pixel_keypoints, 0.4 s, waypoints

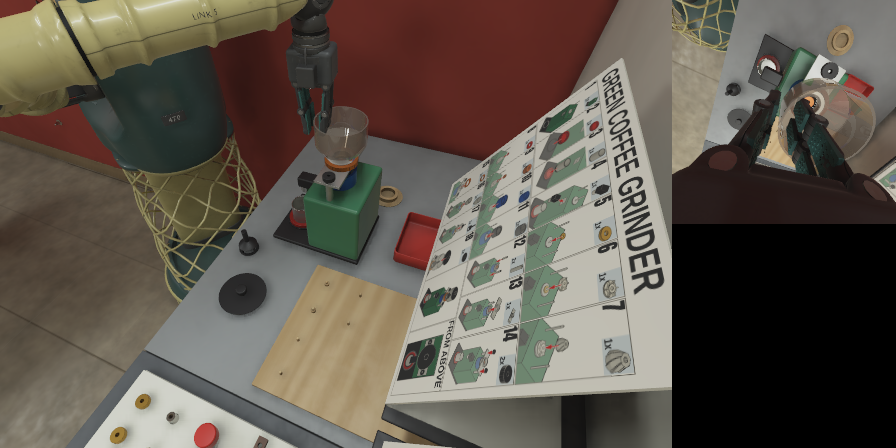R -39 -209 712, 2 66 75, 97 16 -17, 21. Camera 1491, -2 -66 -75

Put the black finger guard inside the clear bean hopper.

R473230466469324470488327470
